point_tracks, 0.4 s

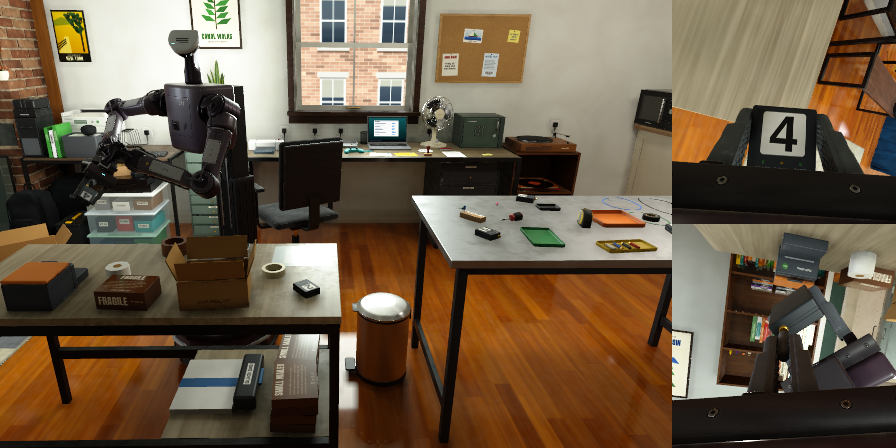R -955 -166 1803, 6 63 -78, 96 18 21, 9. L -934 -99 1733, -52 84 -18, -70 -53 -48, 54. Base. Camera 710, 1 -94 -34
0: (99.0, 163.9, 1.896)
1: (84.6, 179.5, 1.800)
2: (92.6, 181.0, 1.806)
10: (103.7, 170.0, 1.755)
11: (74.6, 190.8, 1.716)
12: (93.8, 201.9, 1.751)
base: (0.000, 0.000, 0.000)

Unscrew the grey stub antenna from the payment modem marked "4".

0: (99.2, 164.1, 1.896)
1: (83.2, 177.5, 1.793)
2: (94.5, 183.2, 1.812)
10: (103.5, 169.8, 1.754)
11: (75.7, 191.3, 1.718)
12: (92.3, 200.9, 1.749)
